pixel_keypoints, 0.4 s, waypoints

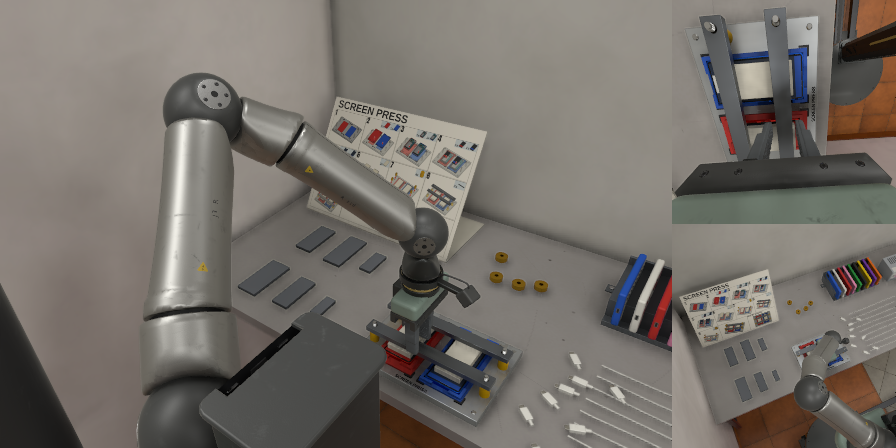R 144 200 943, 6 84 55, -61 46 -64, 32. Camera 757, -5 -84 -55

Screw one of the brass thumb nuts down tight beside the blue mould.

R602552528600617531597647523
